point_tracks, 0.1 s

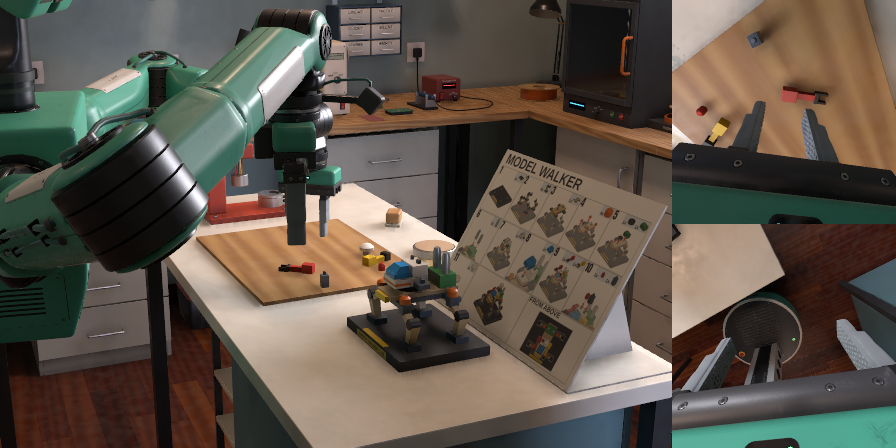R -49 -5 1130, 1 96 29, 7 28 -96, 110. L -48 9 1827, 1 96 28, -95 -8 30, 40. Base. Camera 1425, -1 -96 -28
0: (291.8, 118.1, 1.096)
1: (292.2, 203.8, 1.193)
2: (295.8, 234.7, 1.068)
10: (308.6, 166.6, 1.794)
11: (295.2, 226.6, 1.836)
12: (324.8, 229.1, 1.818)
base: (0.000, 0.000, 0.000)

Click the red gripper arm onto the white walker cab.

0: (292.0, 118.4, 1.096)
1: (292.4, 204.1, 1.192)
2: (295.9, 235.0, 1.068)
10: (306.4, 179.3, 1.811)
11: (292.9, 238.5, 1.854)
12: (322.4, 240.9, 1.837)
